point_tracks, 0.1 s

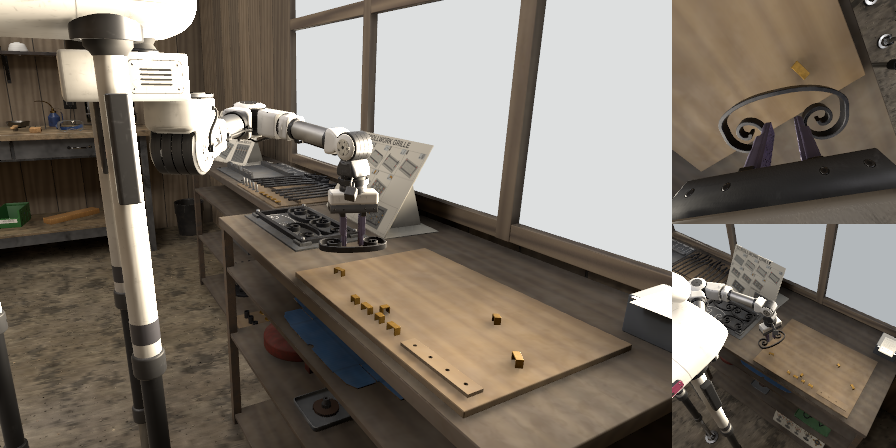R 38 39 1151, -1 96 28, -99 3 -13, 29. Base. Camera 434, 1 -96 -28
0: (352.0, 190.1, 1.117)
1: (361.2, 238.9, 1.154)
2: (340.9, 239.7, 1.148)
base: (0.000, 0.000, 0.000)

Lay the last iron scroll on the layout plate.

0: (343.8, 186.7, 1.147)
1: (353.6, 233.7, 1.190)
2: (332.5, 235.6, 1.174)
